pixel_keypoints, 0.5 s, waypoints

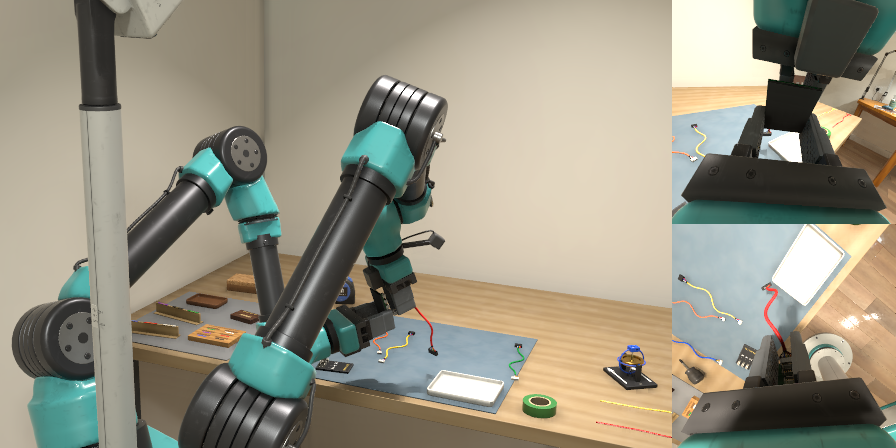R 124 149 1664, 31 87 38, 38 26 -89, 19. L 86 174 1666, 90 -30 31, 39 24 -89, 44. Camera 739, 1 -97 -25

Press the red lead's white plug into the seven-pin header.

R540540498556618493561623503 L487667500550643503538628497
